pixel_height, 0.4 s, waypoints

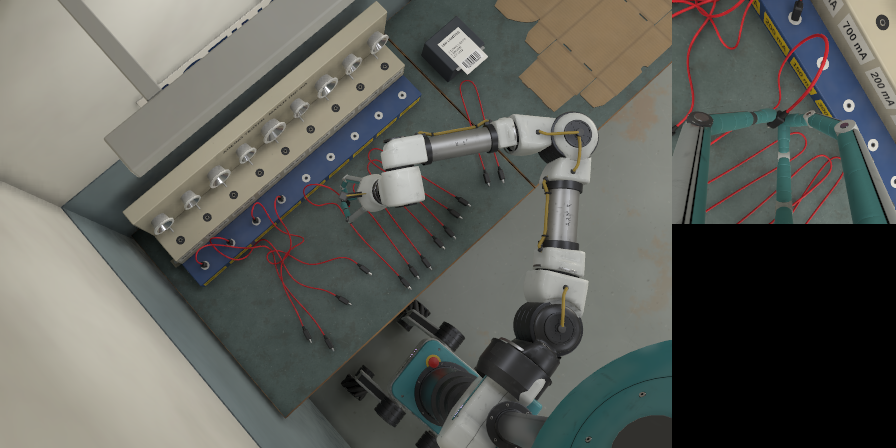R 20 1426 326, -39 91 14, 35 1 94, 4, tips 0 -16 197, 1 3 199, -5 3 200. Base. Camera 1525, 0 98 18, 100 0 0

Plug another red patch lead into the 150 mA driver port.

R317171102516484551577t500541480i449468459m555468457 B500500500
